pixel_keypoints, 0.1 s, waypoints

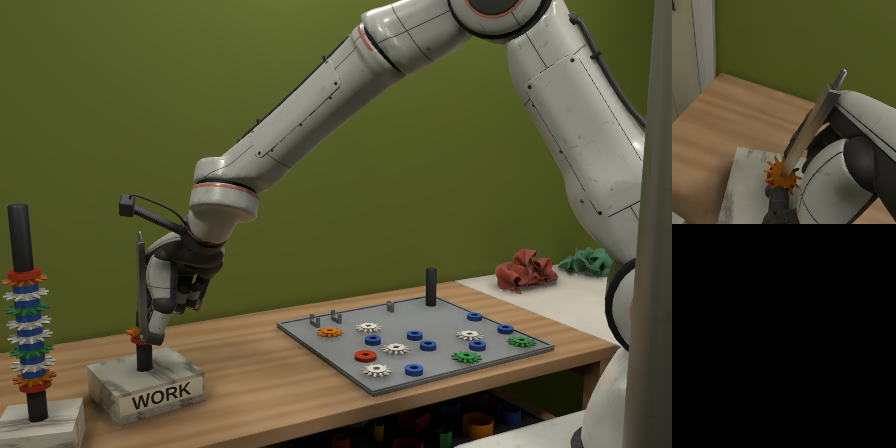R -289 168 1003, -31 95 8, -36 -20 91, 22, tips 23 35 155, 24 95 156, 9 63 95, -14 59 85, -30 58 77. Base. Camera 448, -1 -98 -19

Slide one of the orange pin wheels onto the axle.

R331553500309673502307659498t500503499i500498500m500500502r500500500l501500501 B500500500
